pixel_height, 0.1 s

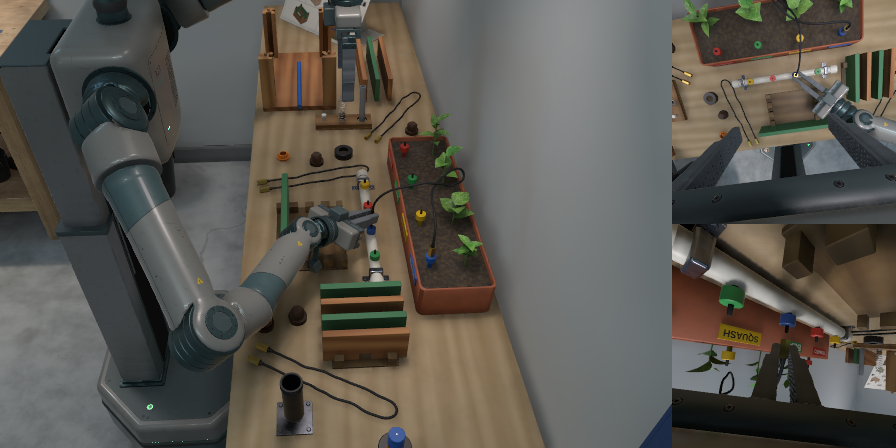R 82 961 1061, 61 39 69, -74 -1 67, 13. L 20 618 1117, 0 100 0, 6 0 -100, 128. Base. Camera 1055, 0 68 73, 100 0 0

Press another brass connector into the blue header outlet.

R370215094500500500487 L345077437 B500500500
